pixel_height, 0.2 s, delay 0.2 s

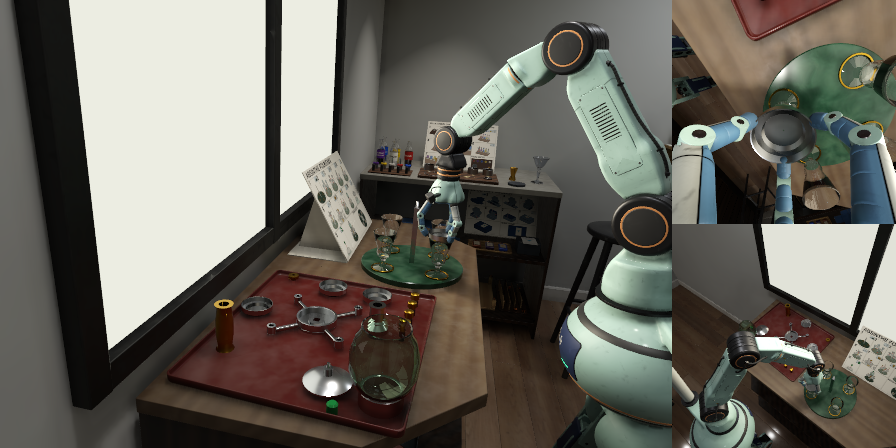R 306 416 1252, 0 100 0, -37 0 93, 66, tips 0 -42 146, 36 20 146, -35 20 146. Base. Camera 562, 1 31 95, 100 -4 0

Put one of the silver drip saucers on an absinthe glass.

R440234140500500500497t500499500i501500500m499500500 B500500500
